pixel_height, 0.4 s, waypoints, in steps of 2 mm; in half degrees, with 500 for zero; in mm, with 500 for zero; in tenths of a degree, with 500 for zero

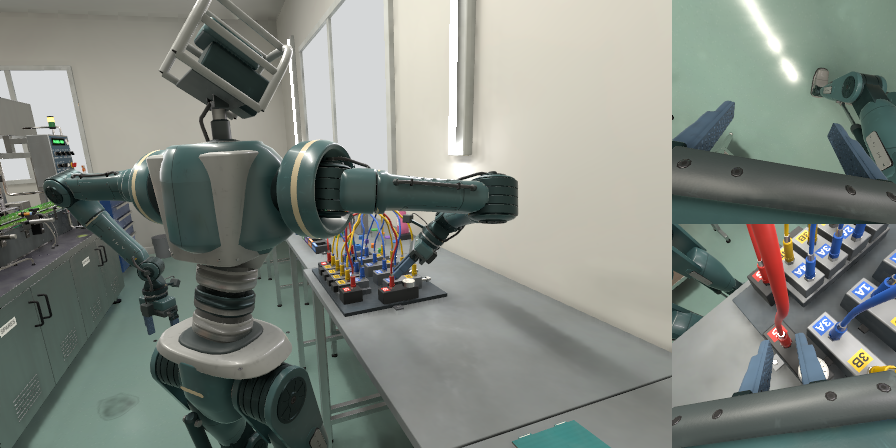R 159 380 996, -65 74 16, 23 0 97, 27. L -556 541 1002, 1 100 -1, 88 -2 -48, 110. Base. Camera 1332, -1 22 97, 100 6 0

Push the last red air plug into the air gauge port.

R418242520500499498507 L163333395 B500500500
